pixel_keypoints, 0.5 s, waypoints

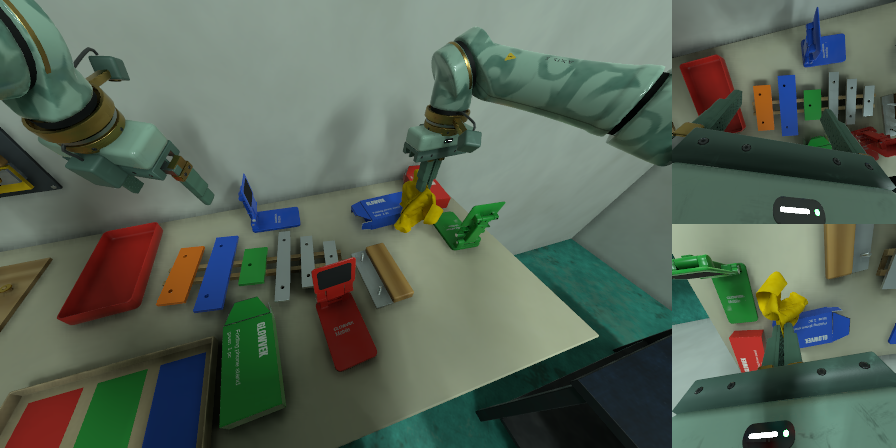R 189 -85 480, 1 71 70, -95 23 -22, 3. L -261 -53 351, -2 39 92, 99 16 -4, 110. Base. Camera 1238, 0 -71 -71

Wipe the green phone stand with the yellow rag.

R595394589586464574574467577 L260360497 B500499500
